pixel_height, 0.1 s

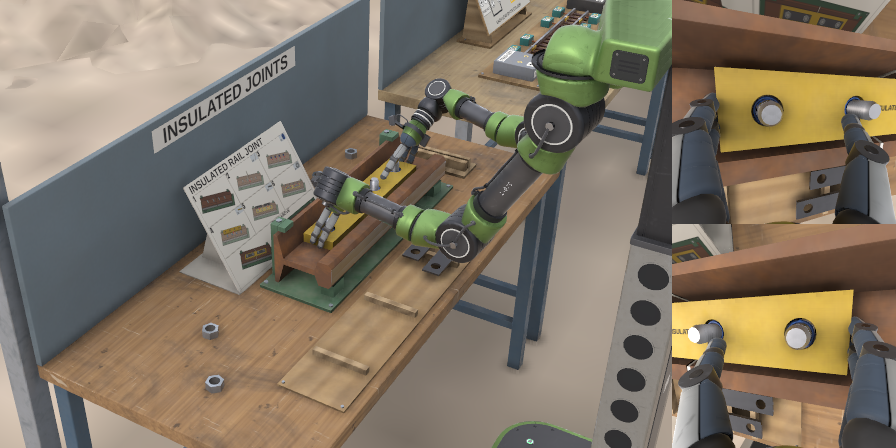R 166 1294 2318, -41 91 -4, 44 24 87, 126, tips 0 -75 145, 12 74 147, -12 74 147. L -4 1294 2036, -17 91 37, 56 -22 80, 126, tips 0 75 145, 12 -74 147, -12 -74 146. Base. Camera 1415, 0 54 84, 100 0 0

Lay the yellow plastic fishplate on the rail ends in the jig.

R394167123499498501489t500500500i500466506m500460506 L334220125502502500467i500535507m500542507 B500500500
